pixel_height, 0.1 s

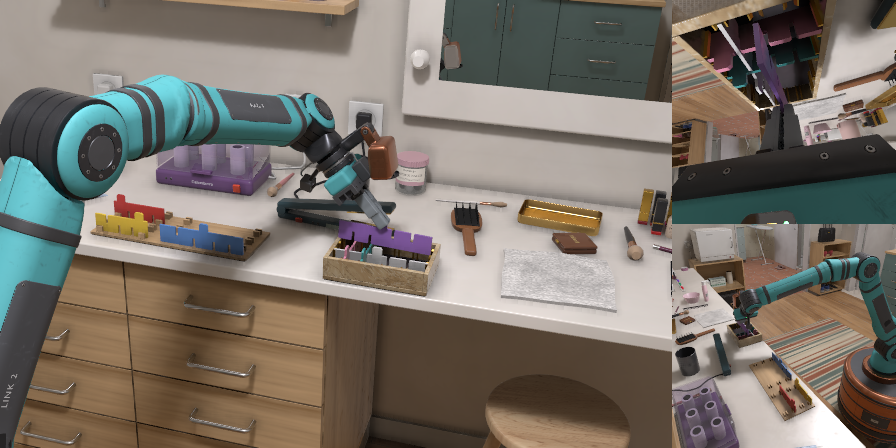R 103 587 1335, 64 75 -19, 28 0 96, 3. Camera 690, 1 41 91, 100 -3 0

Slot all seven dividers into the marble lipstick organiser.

R380223097500500500497
